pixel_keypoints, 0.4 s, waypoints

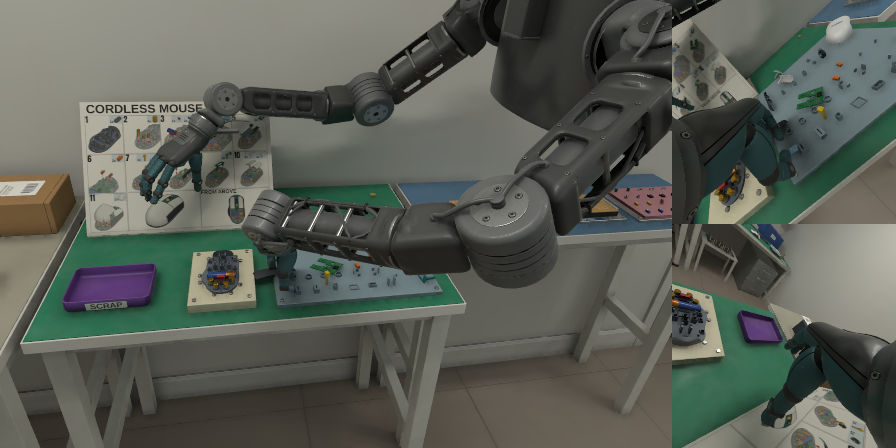R -342 -68 1033, -27 85 46, -56 25 -79, 96, tips 15 -12 123, 21 106 124, 4 106 125, -13 107 122. L -96 111 929, -5 87 50, 3 50 -87, 8, tips 18 -30 106, 18 -64 108, 6 -43 74, -10 -40 66. Base. Camera 587, 5 -86 -50

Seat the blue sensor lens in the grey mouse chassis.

R348374500t500500500i500500500m500500500r500500500 L453515509452599511453589505t500501500i500500500m500500500r500500501
